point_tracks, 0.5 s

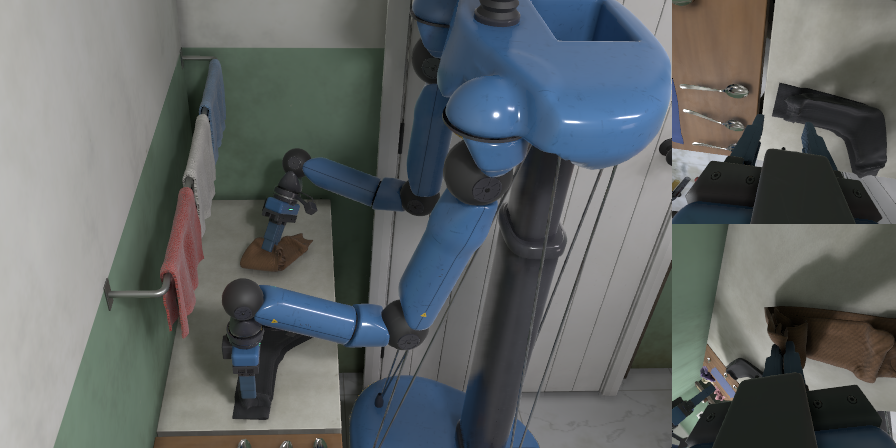R -170 56 1825, -32 94 11, 42 4 91, 7. L -173 312 1430, -2 79 62, -3 -62 79, 55. Base. Camera 2014, 2 -79 -62
0: (283.3, 200.8, 1.812)
1: (265.9, 245.0, 1.813)
2: (271.2, 245.1, 1.837)
10: (245.1, 337.4, 1.356)
11: (249.9, 364.1, 1.459)
12: (247.5, 393.7, 1.400)
base: (0.000, 0.000, 0.000)

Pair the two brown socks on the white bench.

0: (297.4, 206.4, 1.856)
1: (272.0, 245.3, 1.837)
2: (276.8, 247.9, 1.860)
10: (245.1, 337.4, 1.356)
11: (249.9, 364.2, 1.459)
12: (247.5, 393.7, 1.400)
